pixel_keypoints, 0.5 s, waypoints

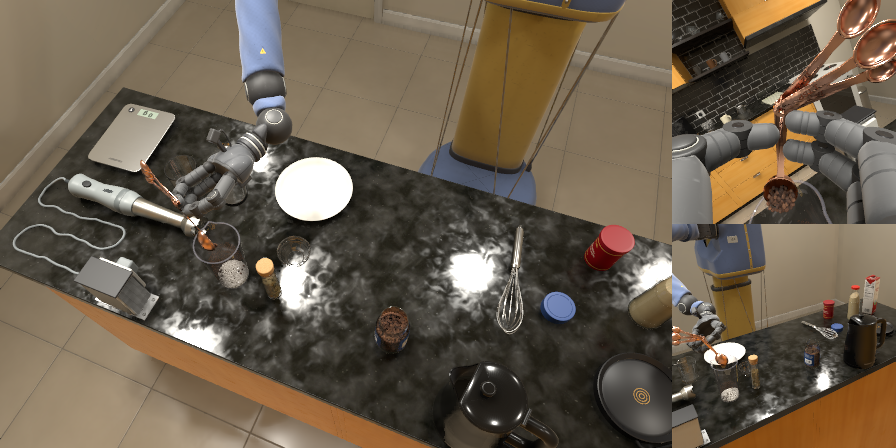R -297 -24 933, -63 70 -34, -64 -22 74, 4, tips 0 -16 159, 15 10 160, -15 10 161. Camera 1032, -4 -51 -86

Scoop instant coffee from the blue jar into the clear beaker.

R398426551359469521354468514t500503498i500496498m500498499
